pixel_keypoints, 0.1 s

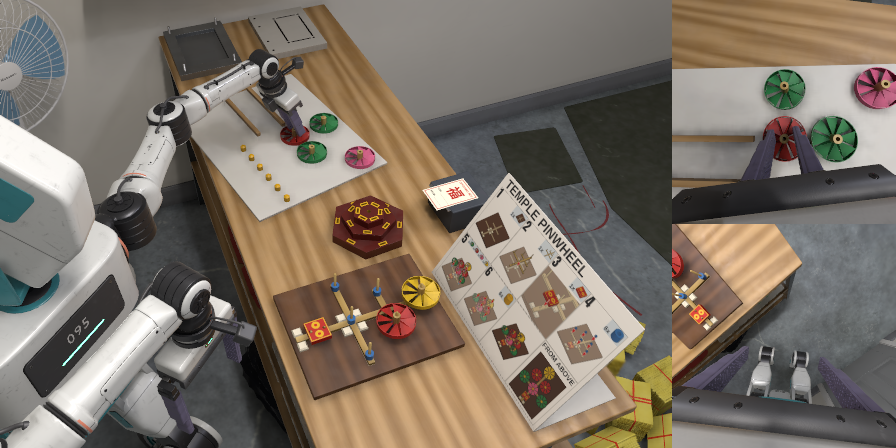R -202 264 1023, 1 69 73, -44 65 -62, 128. L -114 -273 1801, 26 48 84, 66 54 -52, 33. Base. Camera 1160, 0 -69 -73

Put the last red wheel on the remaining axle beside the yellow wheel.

L445314500461357505457353495 B500500500
